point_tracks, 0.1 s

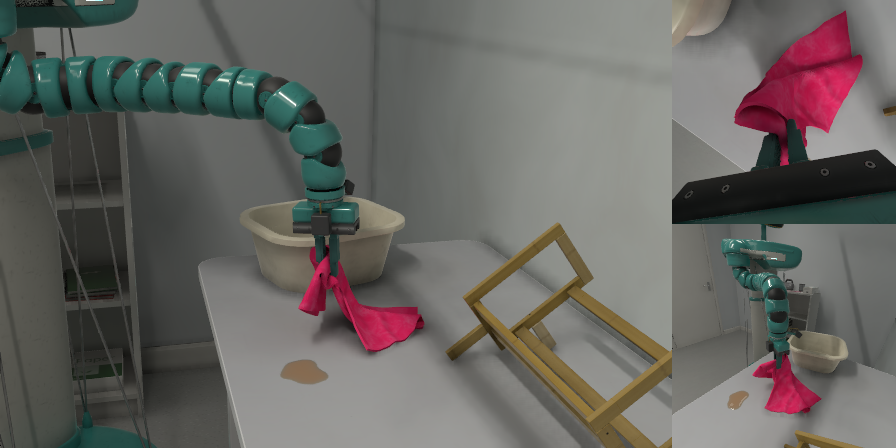R -13 82 1440, 4 96 28, 97 2 -23, 10. Camera 612, 1 -96 -29
0: (324.5, 204.0, 1.406)
1: (319.4, 268.2, 1.444)
2: (335.8, 268.8, 1.437)

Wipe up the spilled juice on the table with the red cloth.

0: (315.3, 191.1, 1.367)
1: (315.4, 258.3, 1.400)
2: (329.6, 257.9, 1.394)
